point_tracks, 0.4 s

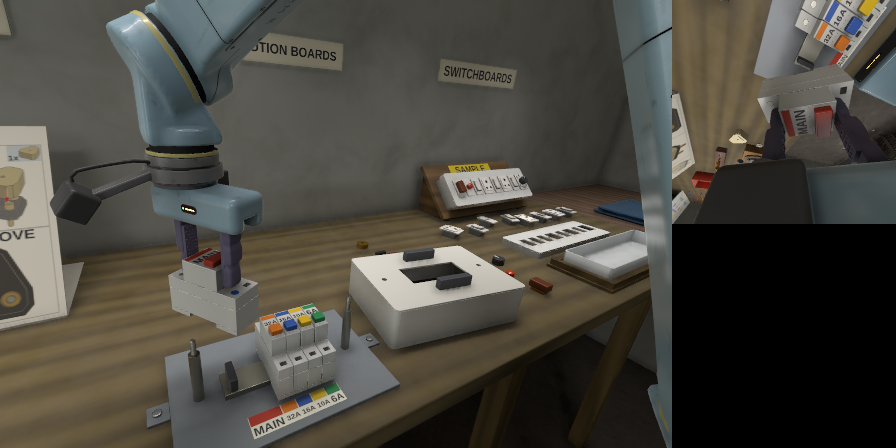R -152 40 355, -6 93 35, 90 20 -38, 45. Camera 333, 6 -93 -35
0: (182.1, 146.9, 0.313)
1: (171.7, 253.4, 0.368)
2: (216.7, 268.1, 0.343)

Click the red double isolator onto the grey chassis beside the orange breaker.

0: (221.5, 150.8, 0.323)
1: (221.1, 250.9, 0.387)
2: (235.9, 271.7, 0.344)
